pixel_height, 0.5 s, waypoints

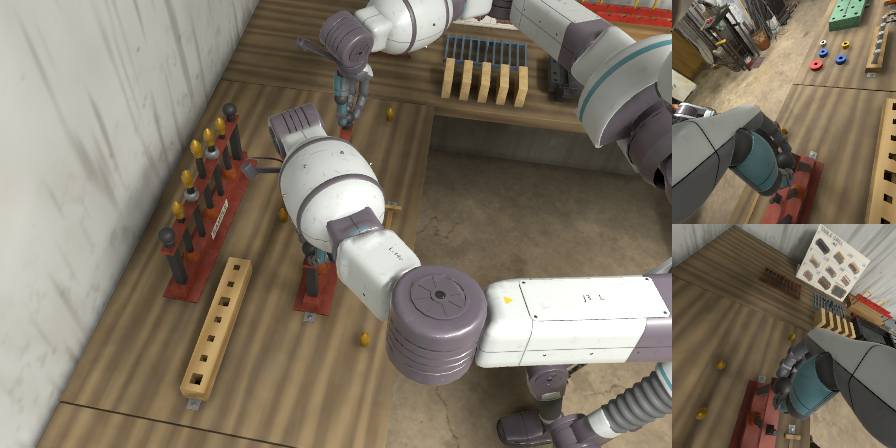R 24 967 1122, -12 97 -23, 43 26 87, 26, tips 22 35 153, 34 81 155, 9 81 155. L -52 968 739, -17 97 20, -61 -26 75, 24, tips 21 -36 153, 33 -82 154, 8 -80 154. Camera 1172, 0 77 63, 100 0 0

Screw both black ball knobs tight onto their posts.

R346113206500496500499t500500500i500501500m500501500 L310244205500496499499t500500500i499500500m500500500
